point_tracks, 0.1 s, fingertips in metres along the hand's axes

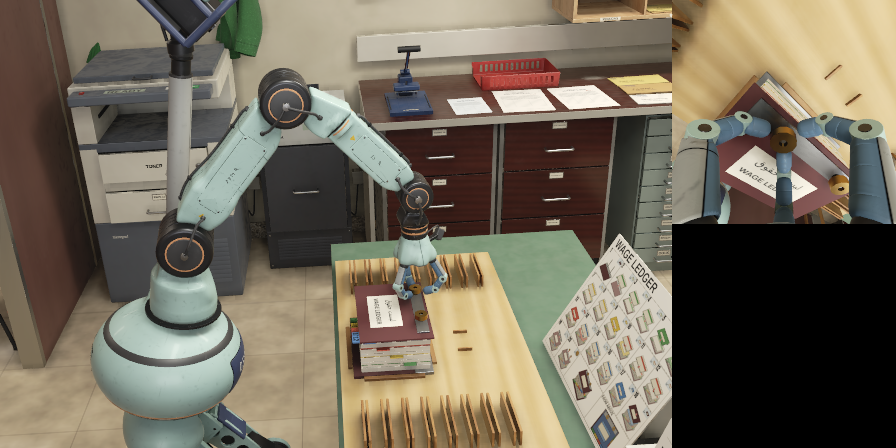R 182 157 1819, 6 90 44, 29 40 -87, 33, tips 0 -25 132, 21 12 132, -21 12 132. Base. Camera 1058, -5 -90 -44
0: (413.7, 245.3, 1.766)
1: (410.4, 286.5, 1.842)
2: (419.3, 297.6, 1.796)
3 thumb: (0.000, -0.025, 0.132)
4 index: (0.021, 0.012, 0.132)
5 middle: (-0.021, 0.012, 0.132)
base: (0.000, 0.000, 0.000)

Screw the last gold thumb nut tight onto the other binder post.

0: (413.8, 245.4, 1.766)
1: (405.9, 288.1, 1.836)
2: (423.8, 295.9, 1.801)
3 thumb: (0.000, -0.025, 0.133)
4 index: (0.021, 0.013, 0.132)
5 middle: (-0.021, 0.012, 0.133)
